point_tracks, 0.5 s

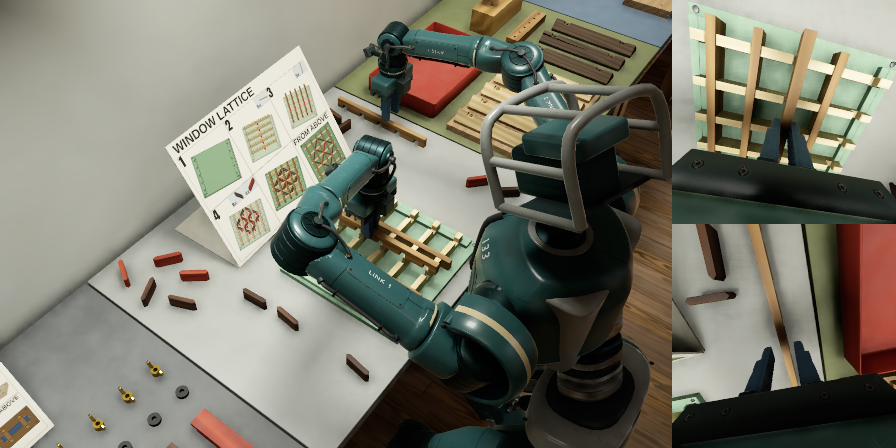R 135 -279 1746, 2 68 74, 63 -58 52, 28. L 72 10 1456, 1 67 74, 61 -59 53, 11. Base. Camera 1161, -1 -67 -74
0: (391.4, 70.2, 1.658)
1: (383.6, 115.5, 1.734)
2: (395.1, 105.8, 1.759)
10: (370.9, 186.9, 1.367)
11: (374.0, 223.5, 1.464)
12: (365.1, 232.6, 1.448)
base: (0.000, 0.000, 0.000)

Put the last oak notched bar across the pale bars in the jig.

0: (391.0, 78.0, 1.674)
1: (383.3, 122.5, 1.750)
2: (394.6, 112.7, 1.775)
10: (370.6, 194.4, 1.382)
11: (372.1, 231.8, 1.477)
12: (366.4, 237.6, 1.466)
